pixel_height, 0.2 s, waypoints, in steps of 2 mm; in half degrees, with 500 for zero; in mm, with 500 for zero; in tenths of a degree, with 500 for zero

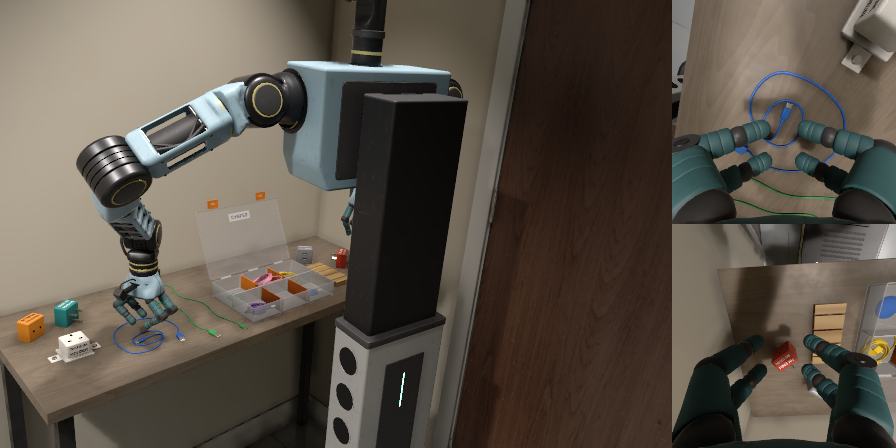R 118 568 1602, 0 100 0, -74 0 -67, 40, tips 19 -28 131, 19 28 131, -19 28 131, -19 -28 131. L -376 670 1142, 0 100 0, -94 0 34, 23, tips 19 19 109, 19 -19 109, -19 -19 109, -19 19 109. Base. Camera 1465, 3 33 95, 100 -8 0

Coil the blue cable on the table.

R359230448500500500501t500500500i500500500m500500500r500500500 L145325398500535500501t500500501i500500500m500500500r500501500 B500500500
